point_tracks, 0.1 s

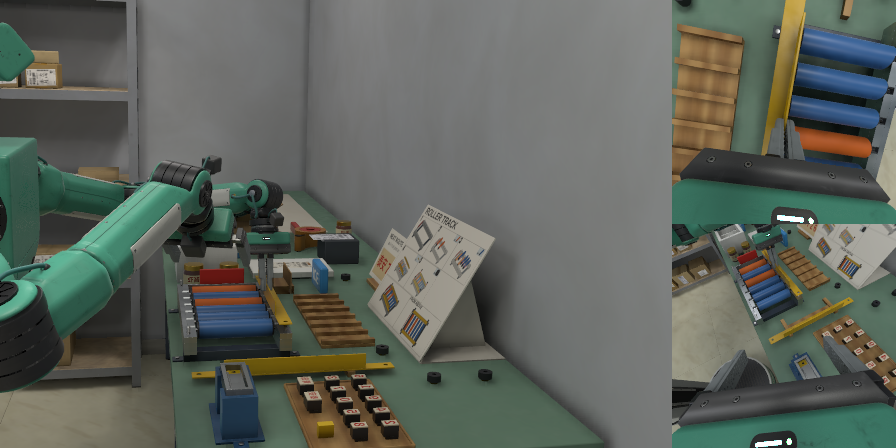R -209 53 1374, 8 51 86, 99 5 -12, 110. L -159 141 1884, 4 99 -10, -98 2 -22, 3. Base. Camera 600, 3 -98 -19
0: (193.2, 218.1, 1.271)
1: (171.8, 252.9, 1.382)
2: (247.7, 257.4, 1.366)
10: (263.9, 232.5, 1.897)
11: (260.5, 284.9, 1.882)
12: (270.3, 284.6, 1.887)
base: (0.000, 0.000, 0.000)

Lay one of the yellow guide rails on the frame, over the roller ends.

0: (193.1, 218.1, 1.271)
1: (171.7, 252.9, 1.382)
2: (247.6, 257.4, 1.366)
10: (263.8, 234.4, 1.898)
11: (260.9, 286.8, 1.883)
12: (269.7, 286.5, 1.888)
